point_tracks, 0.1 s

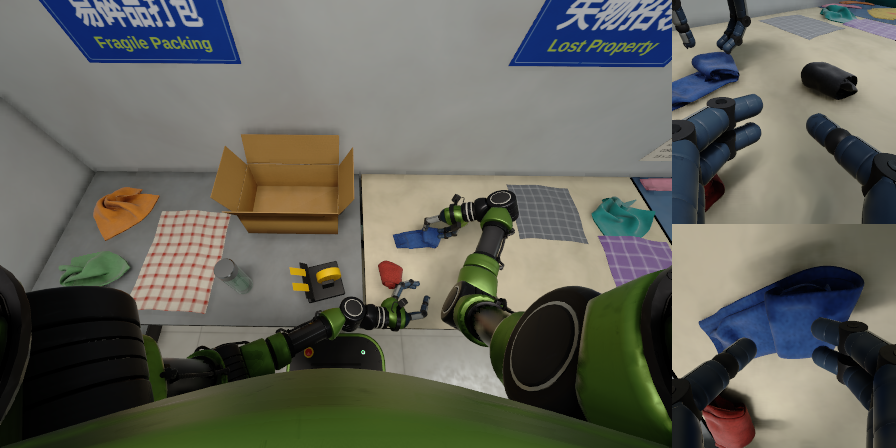R 344 23 938, -26 40 88, 95 28 15, 40, tips 0 -29 146, 12 28 147, -12 28 147. L 256 211 818, 78 -40 48, 59 71 -38, 32, tips 0 25 146, 12 -24 147, -12 -24 147. Base. Head 0 62. Camera 1712, 0 -47 -88
0: (455.3, 214.9, 0.833)
1: (425.2, 227.2, 0.933)
2: (440.4, 232.0, 0.943)
3: (0.000, -0.029, 0.146)
4: (0.012, 0.028, 0.147)
5: (-0.012, 0.028, 0.147)
10: (392.0, 313.7, 0.761)
11: (424.6, 298.6, 0.809)
12: (412.6, 285.0, 0.828)
13: (0.000, 0.025, 0.146)
14: (0.012, -0.024, 0.147)
15: (-0.012, -0.024, 0.147)
base: (0.000, 0.000, 0.000)
head: (0.000, 1.084)

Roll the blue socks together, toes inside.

0: (464.7, 217.3, 0.834)
1: (432.6, 227.2, 0.935)
2: (447.2, 233.6, 0.944)
10: (392.0, 313.6, 0.761)
11: (424.7, 298.7, 0.809)
12: (412.5, 284.8, 0.828)
13: (0.000, 0.026, 0.146)
15: (-0.012, -0.024, 0.146)
head: (0.003, 1.083)
